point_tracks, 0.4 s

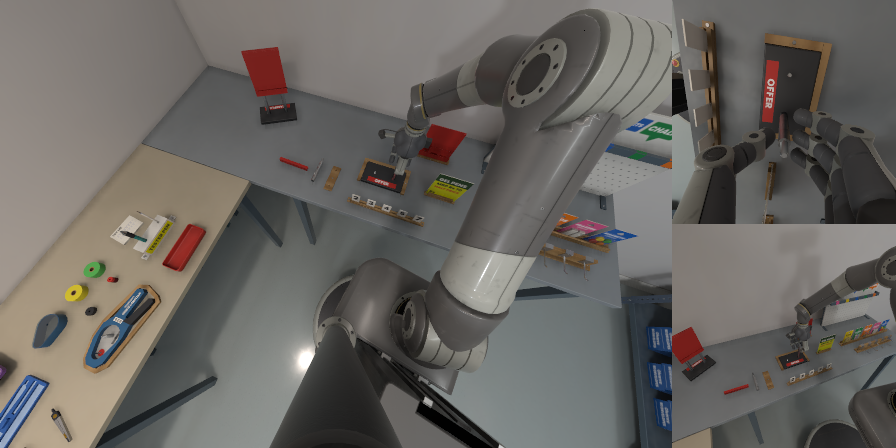R 238 -222 843, 0 36 93, 27 -90 34, 22, tips 0 -24 176, 30 21 178, 0 22 178, -30 21 178. Base. Camera 816, 0 -36 -93
0: (407.7, 141.7, 0.731)
1: (397.2, 168.5, 0.836)
2: (399.2, 159.5, 0.850)
3: (0.000, -0.024, 0.176)
4: (0.030, 0.021, 0.178)
5: (0.000, 0.022, 0.178)
6: (-0.030, 0.021, 0.178)
base: (0.000, 0.000, 0.000)

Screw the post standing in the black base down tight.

0: (407.6, 141.7, 0.731)
1: (401.8, 167.9, 0.837)
2: (394.5, 160.1, 0.849)
6: (-0.030, 0.022, 0.178)
